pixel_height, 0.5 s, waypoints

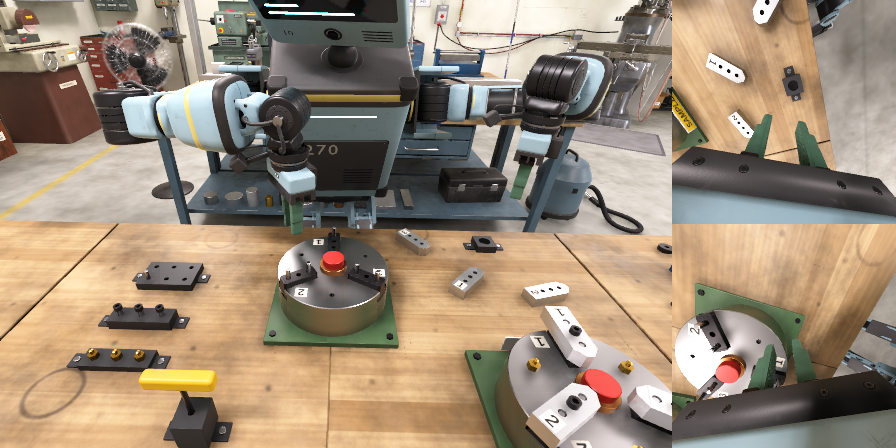R -77 356 555, 0 100 0, -48 0 88, 24. L 374 309 624, 0 100 0, 52 0 86, 34. Base. Camera 480, 1 54 84, 100 -2 0

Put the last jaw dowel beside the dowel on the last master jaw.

R196243091500500500500 L518187171 B500500500
